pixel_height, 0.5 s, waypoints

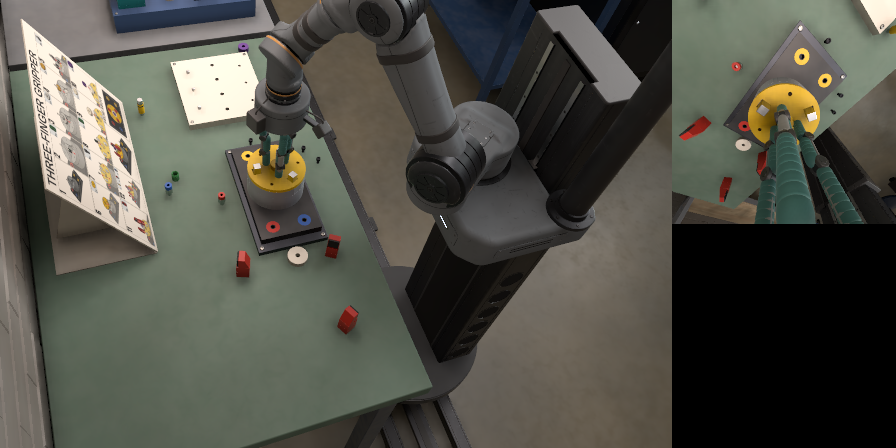R 7 1026 839, -1 100 0, -22 0 98, 30. Base. Camera 1138, 10 82 56, 99 -12 0

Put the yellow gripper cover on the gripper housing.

R277154136500500500501
